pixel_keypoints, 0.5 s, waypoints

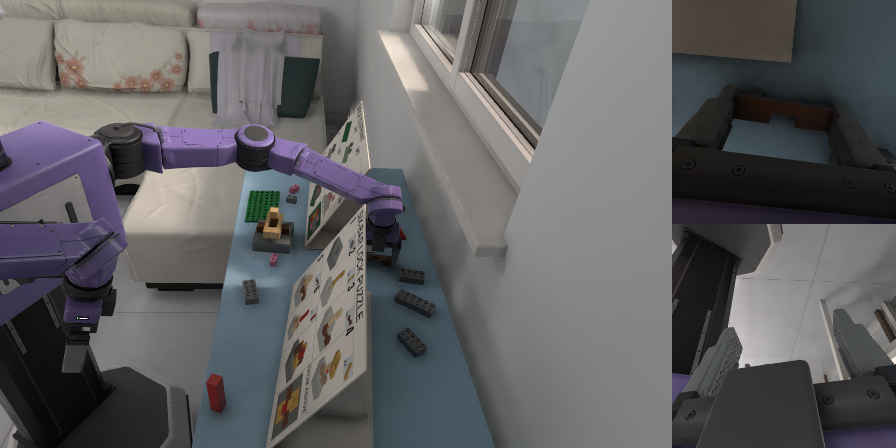R -447 201 794, -39 79 46, 32 59 -74, 94. L 104 90 1228, -5 68 73, 99 11 -4, 87. Base. Camera 822, 7 -80 -60

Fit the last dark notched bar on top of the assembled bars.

R251597500 L554448432558506440521490433 B500500500
